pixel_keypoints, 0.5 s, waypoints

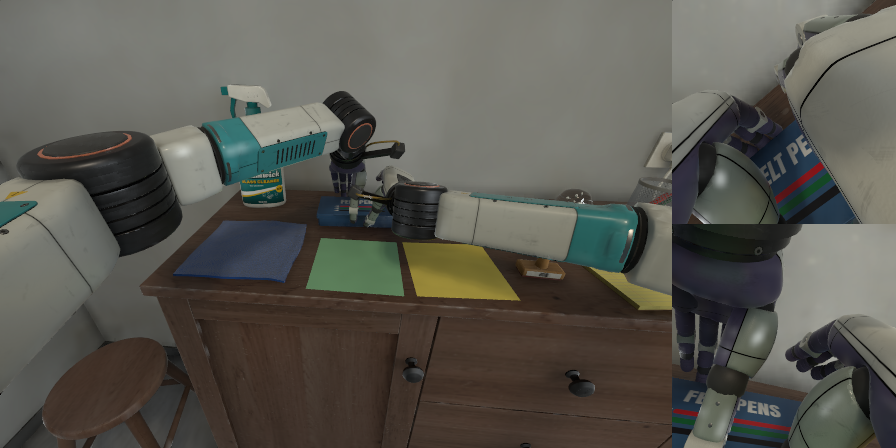R 85 -54 612, -27 32 91, 33 -85 40, 93, tips 14 -11 122, 21 103 119, 4 105 123, -13 105 119, -28 102 98. L 41 -42 630, 0 88 48, -9 48 -87, 93, tips 15 9 121, 21 -103 119, 4 -101 122, -13 -101 119, -28 -94 102. Camera 298, 0 -88 -48

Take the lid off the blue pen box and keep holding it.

R563420519530490519544432513t501503500i500500500r500500500 L519387495516481508518455484t501474503i500514504m501513501r500504501l500500500
